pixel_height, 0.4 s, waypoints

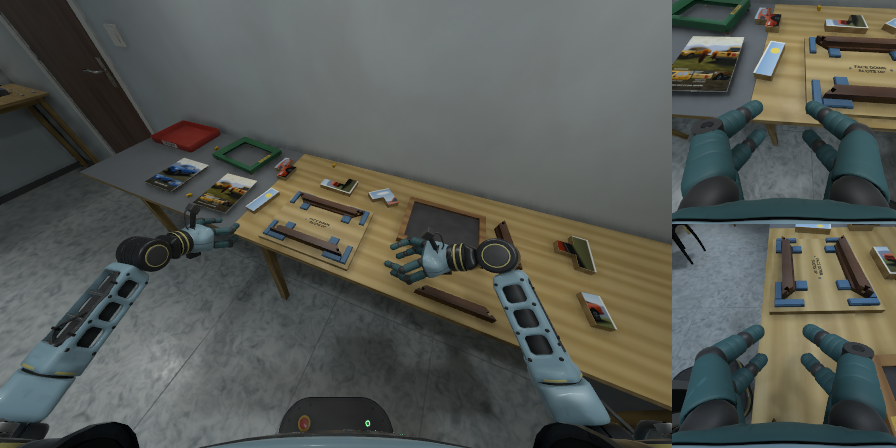R 155 497 322, -74 58 34, 42 0 91, 39, tips 19 -28 131, 19 27 131, -19 27 131, -19 -27 131. L -324 502 431, 29 56 78, 94 0 -35, 43, tips 19 30 131, 19 -30 131, -19 -30 131, -19 30 131. Base. Head 0 48. Camera 592, 0 74 67, 100 0 0

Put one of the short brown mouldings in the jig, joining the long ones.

R467287094498500496501t500501500i500500500m500500500r500500500 L225228091500500500501t500500500i500499500m500499500r500501500 B500500500 E501500
